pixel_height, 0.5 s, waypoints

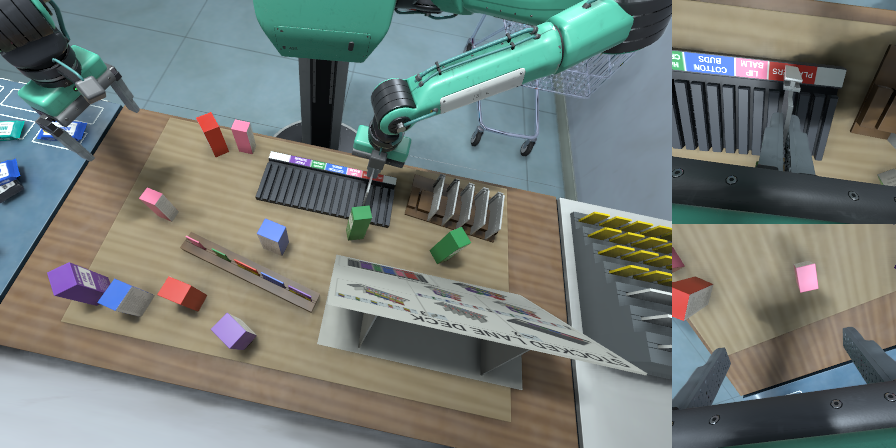R -372 474 374, 0 100 1, -41 1 -91, 110. L 131 626 403, 0 100 0, 96 0 -27, 3. Base. Camera 728, 6 92 39, 100 -7 0

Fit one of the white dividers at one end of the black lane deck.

R108128253500499500500 L380178100500500499497 B500500500
